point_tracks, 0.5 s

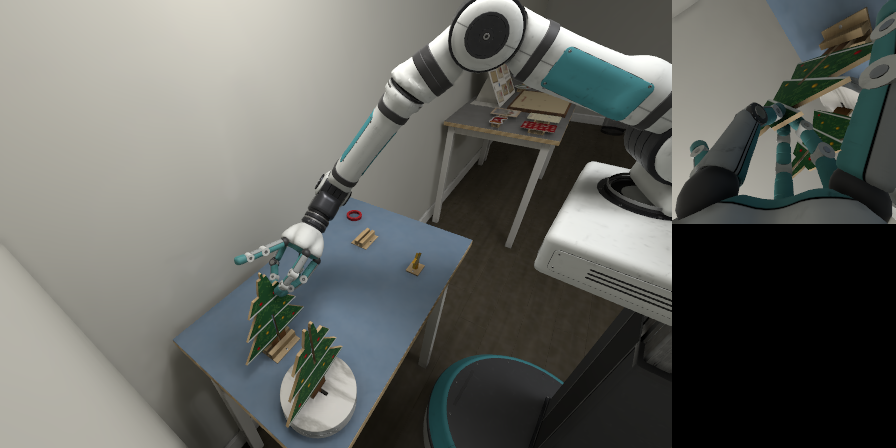R -125 137 687, -48 86 -19, 80 33 -49, 6, tips 0 -11 148, 112 -36 129, 7 9 149, -7 9 149, -111 -36 131. Camera 702, -5 -79 -61
0: (304.7, 237.9, 0.710)
1: (273.5, 283.1, 0.694)
2: (281.8, 288.1, 0.681)
3: (0.000, -0.011, 0.148)
4: (0.112, -0.036, 0.129)
5: (0.007, 0.009, 0.149)
6: (-0.007, 0.009, 0.149)
7: (-0.111, -0.036, 0.131)

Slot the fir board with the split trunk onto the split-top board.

0: (304.7, 238.1, 0.711)
1: (270.3, 281.3, 0.699)
2: (285.2, 290.3, 0.676)
3: (0.000, 0.022, 0.120)
4: (0.104, -0.033, 0.137)
5: (-0.012, -0.017, 0.124)
6: (0.012, -0.017, 0.124)
7: (-0.103, -0.034, 0.138)
